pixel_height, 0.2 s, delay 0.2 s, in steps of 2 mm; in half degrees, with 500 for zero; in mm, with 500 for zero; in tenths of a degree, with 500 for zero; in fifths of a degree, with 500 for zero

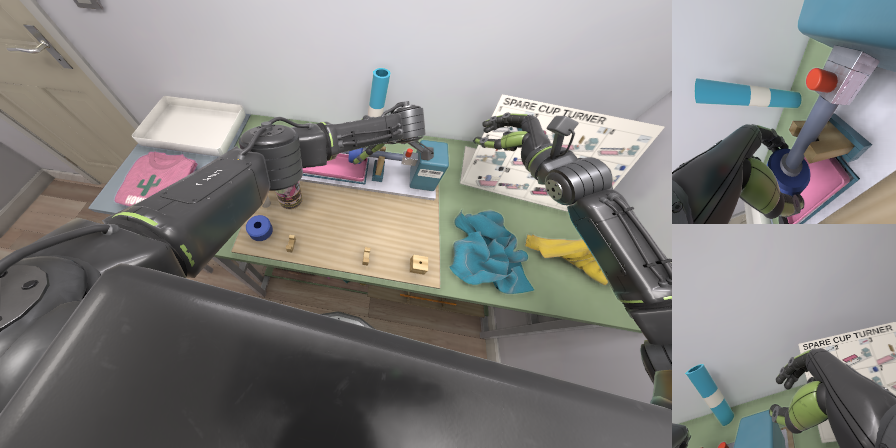R 348 407 458, -58 55 60, 61 -19 77, 29, tips 15 25 125, 24 68 126, 6 69 125, -10 41 66, -21 39 59. L 66 533 527, -59 81 2, -18 -11 -98, 64, tips 15 -7 124, 24 -86 125, 6 -87 126, -10 -42 56, -22 -41 51. Base. Head 14 62. Camera 1398, 0 88 47, 100 0 0

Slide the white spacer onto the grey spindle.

R484132495t500500500m500500500l500500500 L359143447500500500518t500508500i500491500m500492500r500502506l500501505 B500500500 E500499
